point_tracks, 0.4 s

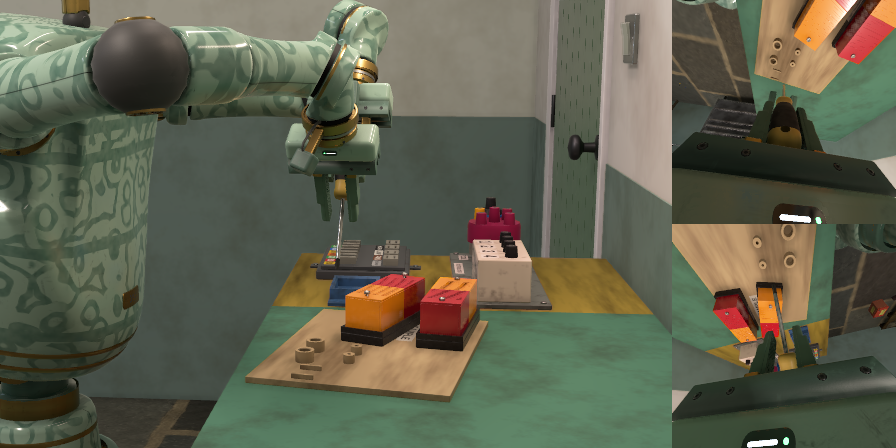R 5 -18 1332, 9 78 61, -98 -3 17, 24. L 12 -69 1354, -8 95 -30, 99 3 -17, 31. Base. Camera 414, 0 -98 -17
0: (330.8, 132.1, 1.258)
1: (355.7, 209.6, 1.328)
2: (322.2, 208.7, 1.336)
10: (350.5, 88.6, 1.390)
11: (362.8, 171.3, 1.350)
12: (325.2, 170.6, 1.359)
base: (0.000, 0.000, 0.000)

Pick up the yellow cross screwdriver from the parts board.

0: (328.4, 116.3, 1.247)
1: (354.9, 195.6, 1.316)
2: (321.4, 194.6, 1.325)
10: (353.6, 78.9, 1.395)
11: (362.6, 163.4, 1.365)
12: (332.3, 160.6, 1.363)
